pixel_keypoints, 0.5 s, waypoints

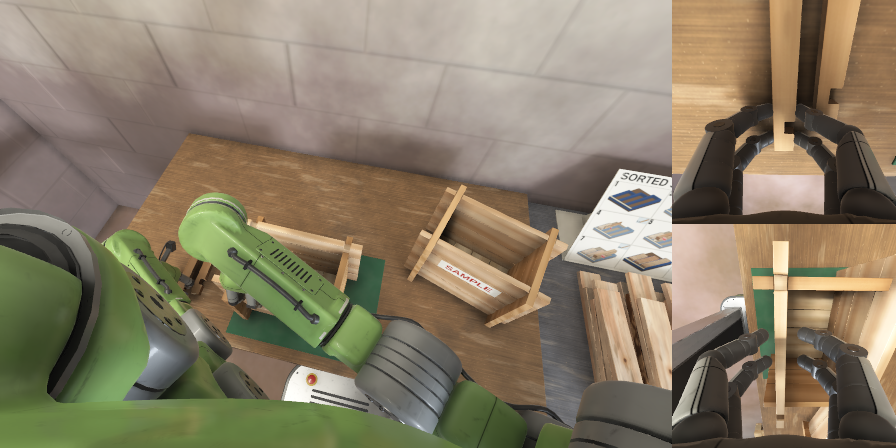R -164 125 639, 0 48 88, 21 -86 47, 31, tips 18 -24 147, 18 23 147, -18 24 147, -18 -23 147. L -438 183 853, 0 50 87, 97 20 -12, 19, tips 18 18 146, 18 -18 146, -18 -17 146, -18 18 146. Base. Head 13 60. Camera 845, 0 -50 -87

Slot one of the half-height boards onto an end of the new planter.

R426512490438553515431515498t500497500i500504500m500504500r500495500 L318568478344594482336590480t500487495i500518492m500520491r500482492 B500500500
